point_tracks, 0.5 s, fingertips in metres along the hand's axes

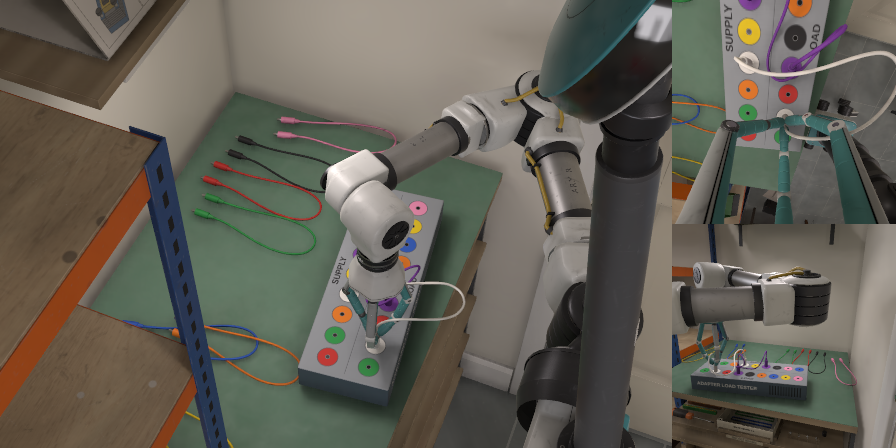R 61 172 1623, 1 62 79, 77 50 -40, 2, tips 0 -5 198, 8 4 199, -7 5 199. Base. Camera 1486, -1 -61 -79
0: (375.2, 288.8, 1.528)
1: (368.2, 327.8, 1.627)
2: (379.0, 335.3, 1.618)
3 thumb: (0.000, -0.005, 0.198)
4 index: (0.008, 0.004, 0.199)
5 middle: (-0.007, 0.005, 0.199)
base: (0.000, 0.000, 0.000)

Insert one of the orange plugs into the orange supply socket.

0: (358.1, 254.8, 1.471)
1: (344.6, 292.6, 1.575)
2: (368.6, 308.8, 1.557)
3 thumb: (0.000, -0.019, 0.199)
4 index: (0.017, 0.010, 0.199)
5 middle: (-0.018, 0.010, 0.200)
